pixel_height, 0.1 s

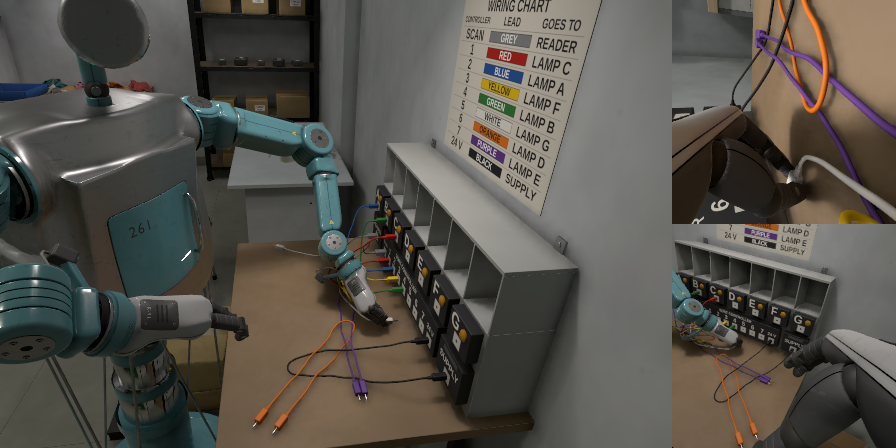R -180 397 430, -6 85 52, 97 -8 24, 96, tips 15 -12 123, 21 106 124, 4 106 125. L 140 679 810, 66 74 10, -15 1 99, 2, tips 15 -34 124, 16 -58 125, 7 -44 66. Base. Camera 692, 1 46 89, 100 -3 0

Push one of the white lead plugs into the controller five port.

R193335295t500500500 L383318013500500500498t500495499i501505499m500500500
